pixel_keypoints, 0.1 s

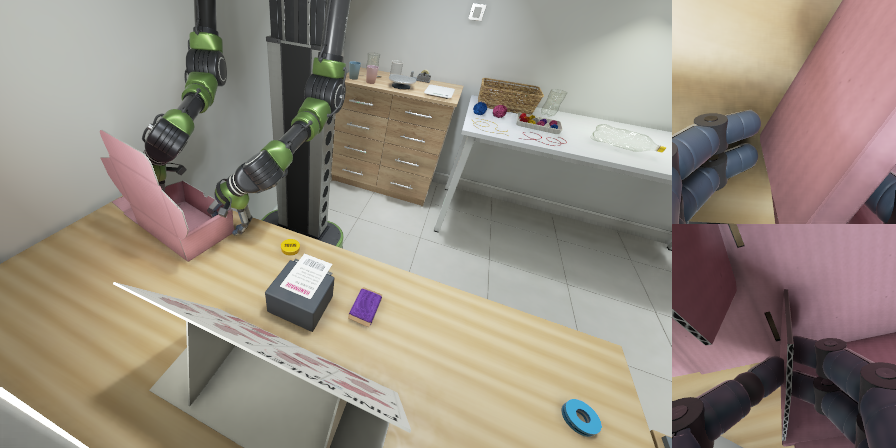R -541 -56 886, -32 87 39, 71 49 -51, 0, tips 0 -6 143, 12 9 147, -12 6 145. L -310 6 887, -29 71 64, -95 -31 -8, 34, tips 0 28 146, 12 -23 146, -12 -23 146. Base. Camera 619, 7 -76 -64

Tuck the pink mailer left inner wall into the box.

R319417509315472511318476511t500525485i500475486m500479489 L393455495383498502403509494t500500500i500500500m500500500 B500500500
